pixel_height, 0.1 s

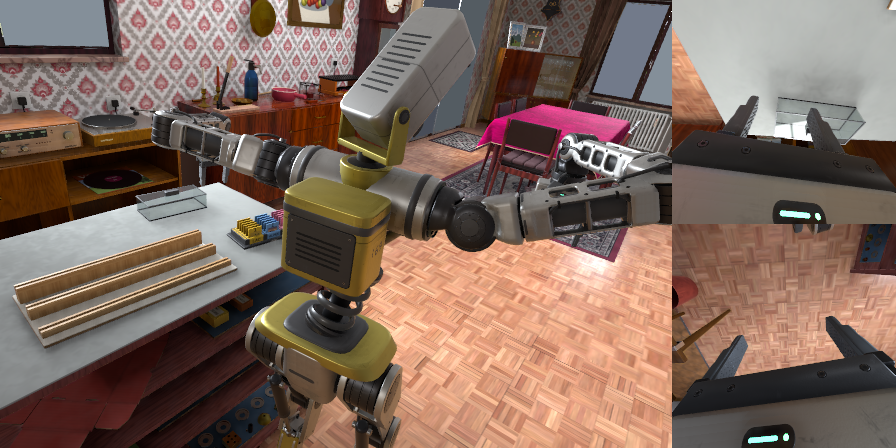R 548 413 890, 0 100 0, -88 0 48, 110. L -357 549 1348, -13 98 17, -78 0 -62, 68. Base. Camera 684, 5 44 89, 99 -10 0

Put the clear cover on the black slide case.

R546232270 L198177137502494502500 B500500500
